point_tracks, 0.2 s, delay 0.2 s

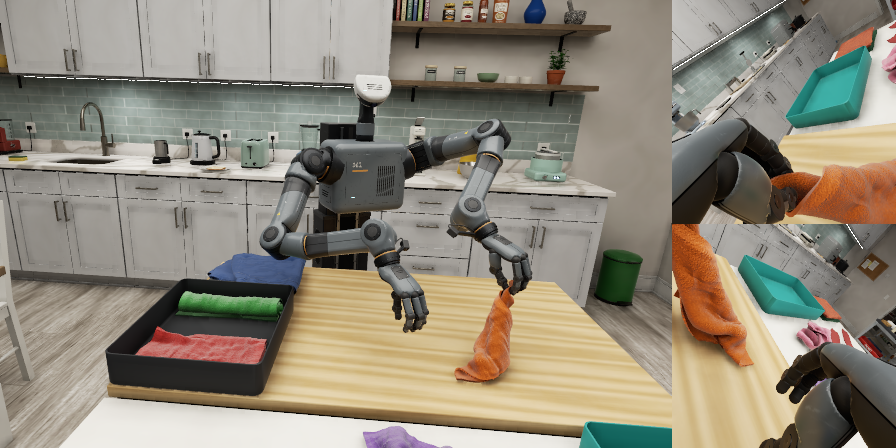R 173 231 1014, 1 98 22, 51 19 -84, 49, tips 17 14 123, 27 80 124, 6 80 125, -16 80 121. L 431 159 1043, 12 99 11, -65 0 76, 2, tips 18 -42 121, 25 -60 124, 6 -60 124, -13 -56 121. Base. Camera 1388, 3 -96 -28
0: (407.9, 271.3, 0.988)
1: (397.2, 313.1, 1.043)
2: (416.0, 323.9, 0.985)
3: (0.017, 0.014, 0.123)
4: (0.027, 0.080, 0.124)
5: (0.006, 0.080, 0.125)
6: (-0.016, 0.080, 0.121)
10: (504.3, 239.5, 1.030)
11: (503.8, 286.2, 1.051)
12: (512.4, 287.3, 1.034)
13: (0.018, -0.042, 0.121)
14: (0.025, -0.060, 0.124)
15: (0.006, -0.060, 0.124)
16: (-0.013, -0.056, 0.121)
base: (0.000, 0.000, 0.000)

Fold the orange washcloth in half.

0: (407.9, 271.2, 0.988)
1: (397.1, 313.0, 1.043)
2: (416.0, 323.8, 0.985)
4: (0.026, 0.080, 0.124)
5: (0.006, 0.080, 0.124)
6: (-0.015, 0.080, 0.121)
10: (499.9, 221.7, 1.053)
11: (501.2, 268.3, 1.070)
12: (508.4, 268.8, 1.054)
13: (0.018, -0.052, 0.117)
14: (0.024, -0.051, 0.121)
15: (0.006, -0.055, 0.123)
